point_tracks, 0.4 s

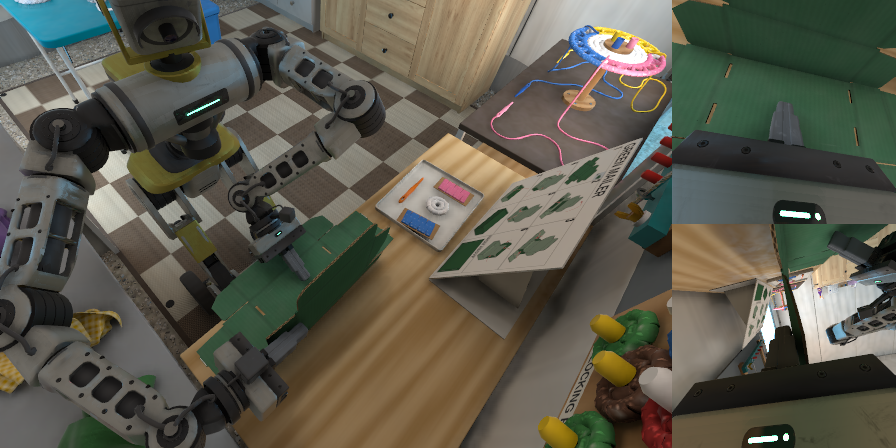R -61 177 544, 66 -44 61, -72 -58 37, 0. L -73 111 735, 55 82 17, -69 56 -45, 0. Base. Camera 687, 6 -57 -82
0: (235.8, 386.0, 0.471)
1: (302.1, 336.2, 0.540)
2: (293.7, 327.6, 0.548)
10: (270.1, 229.0, 0.714)
11: (298.5, 276.2, 0.730)
12: (305.2, 270.5, 0.739)
base: (0.000, 0.000, 0.000)

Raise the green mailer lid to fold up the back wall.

0: (212.1, 340.7, 0.476)
1: (275.2, 307.5, 0.569)
2: (267.2, 299.8, 0.575)
10: (271.6, 231.5, 0.723)
11: (298.9, 277.9, 0.745)
12: (305.5, 272.2, 0.754)
